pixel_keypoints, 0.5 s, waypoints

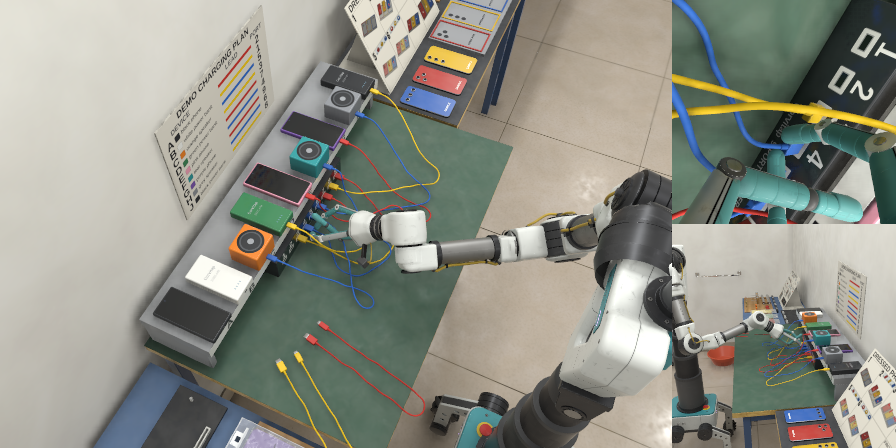R -53 16 1611, -73 3 68, -53 -65 -54, 37, tips 0 53 154, 11 -2 197, -10 -2 197. Base. Camera 1385, -1 -55 -83

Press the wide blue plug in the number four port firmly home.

R515509501485520500475501502i496508501m504508501 B500500500
